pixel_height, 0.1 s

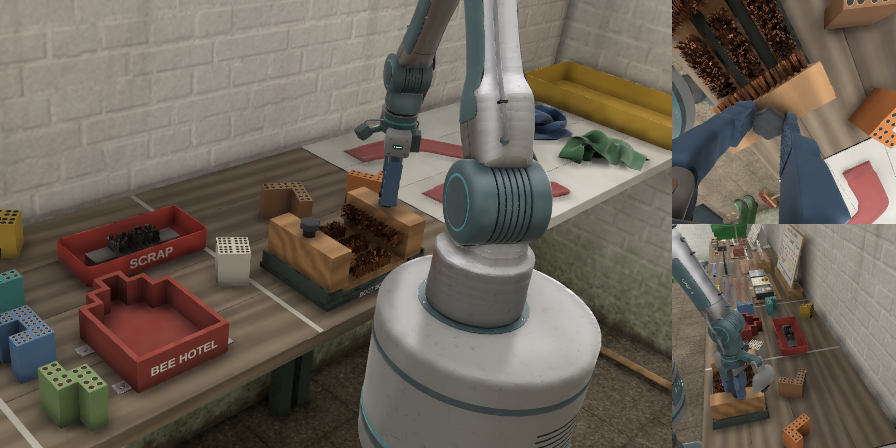R 181 715 1453, -1 100 0, 6 0 100, 36. Base. Camera 843, 5 48 88, 99 -11 0

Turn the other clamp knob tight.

R392193128499560499490 B500500500
